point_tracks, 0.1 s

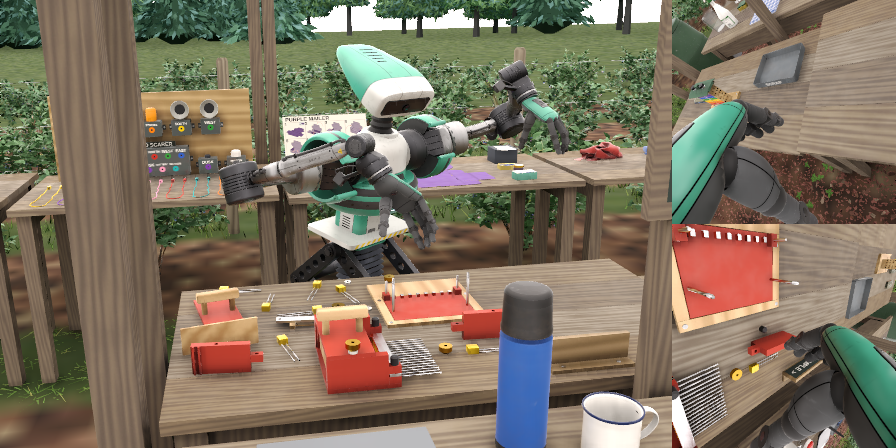R 145 29 1509, 9 88 -47, 79 22 57, 96, tips 15 -12 123, 21 106 124, 4 106 125, -13 107 122, -28 104 102. L 561 -210 1933, 3 96 28, -71 -18 68, 96, tips 15 12 123, 21 -106 124, 4 -106 125, -13 -107 122, -28 -104 102. Base. Camera 1505, -3 -96 -28
0: (395.0, 188.7, 1.565)
1: (382.1, 230.9, 1.476)
2: (422.0, 242.2, 1.542)
3: (0.015, -0.012, 0.123)
4: (0.021, 0.106, 0.124)
5: (0.004, 0.106, 0.125)
6: (-0.013, 0.107, 0.122)
7: (-0.028, 0.104, 0.102)
10: (541.9, 102.5, 1.900)
11: (520.6, 144.3, 1.973)
12: (558.9, 148.8, 1.893)
13: (0.015, 0.012, 0.123)
14: (0.021, -0.106, 0.124)
15: (0.004, -0.106, 0.125)
16: (-0.013, -0.107, 0.122)
17: (-0.028, -0.104, 0.102)
base: (0.000, 0.000, 0.000)

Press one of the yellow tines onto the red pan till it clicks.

0: (372.5, 183.5, 1.567)
1: (350.4, 233.5, 1.512)
2: (394.8, 239.1, 1.569)
10: (541.9, 102.4, 1.899)
11: (520.7, 144.3, 1.973)
12: (559.0, 148.7, 1.893)
